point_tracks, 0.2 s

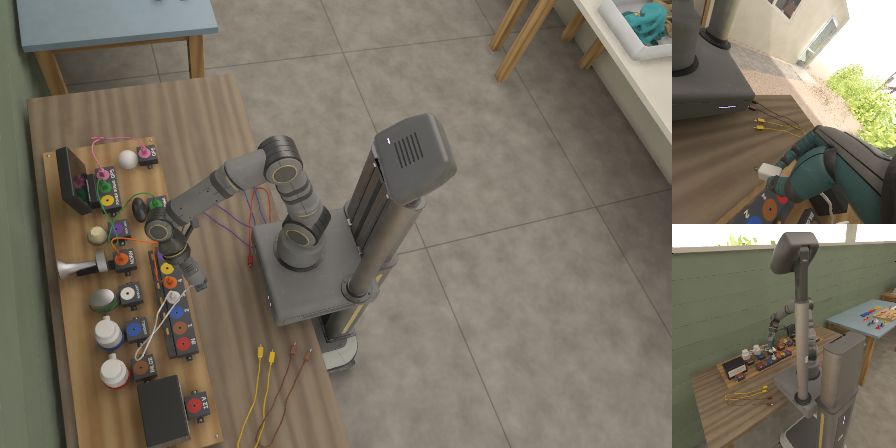R -350 151 1420, -13 42 90, 61 75 -26, 3, tips 13 27 104, 13 49 106, 6 37 53. Base. Camera 1556, 17 -46 -87
0: (192.8, 266.0, 1.313)
1: (194.8, 279.0, 1.423)
2: (199.9, 286.1, 1.417)
3: (0.013, 0.027, 0.104)
4: (0.013, 0.049, 0.106)
5: (0.006, 0.037, 0.053)
base: (0.000, 0.000, 0.000)

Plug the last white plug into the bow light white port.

0: (175.9, 254.2, 1.308)
1: (170.4, 273.4, 1.407)
2: (174.0, 279.9, 1.401)
3: (0.015, 0.044, 0.098)
4: (0.016, 0.032, 0.099)
5: (0.005, 0.037, 0.053)
